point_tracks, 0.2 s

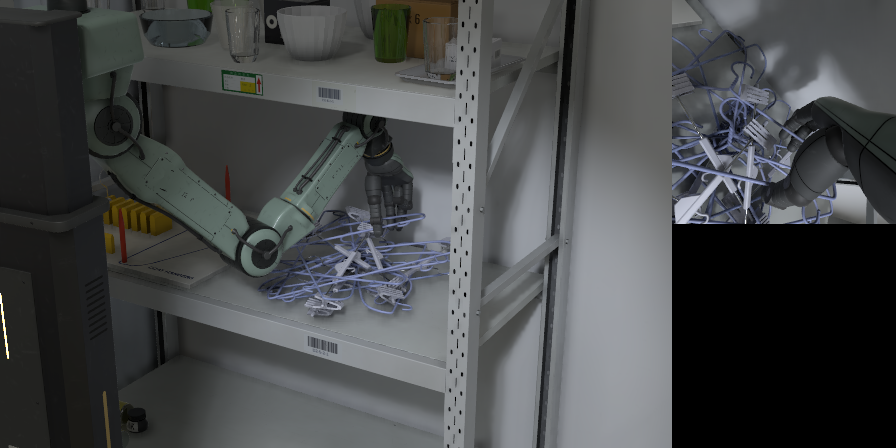R 109 4 2235, 7 99 12, 43 -14 89, 67, tips 20 9 149, 31 102 149, 7 90 148, -13 51 68. Base. Camera 901, -1 -94 -35
0: (383.1, 167.8, 2.221)
1: (378.5, 227.7, 2.196)
2: (394.6, 222.0, 2.274)
3: (0.020, 0.009, 0.149)
4: (0.031, 0.102, 0.149)
5: (0.007, 0.090, 0.148)
6: (-0.013, 0.051, 0.068)
base: (0.000, 0.000, 0.000)

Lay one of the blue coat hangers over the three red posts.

0: (391.0, 169.7, 2.221)
1: (383.2, 228.8, 2.206)
2: (397.2, 224.4, 2.271)
3: (0.023, 0.033, 0.147)
4: (0.030, 0.084, 0.149)
5: (0.007, 0.086, 0.147)
